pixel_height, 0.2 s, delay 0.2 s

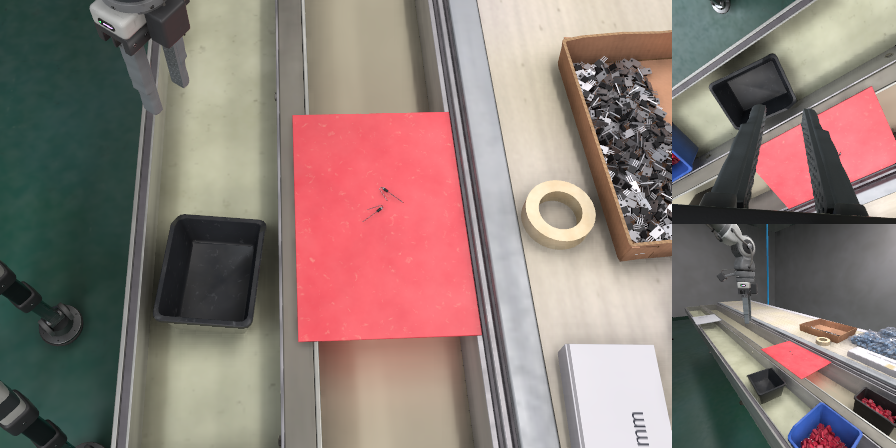R -163 604 478, 0 100 0, 56 0 83, 32. Camera 910, 2 88 47, 100 -2 0

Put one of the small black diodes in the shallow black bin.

R230117261501465500491
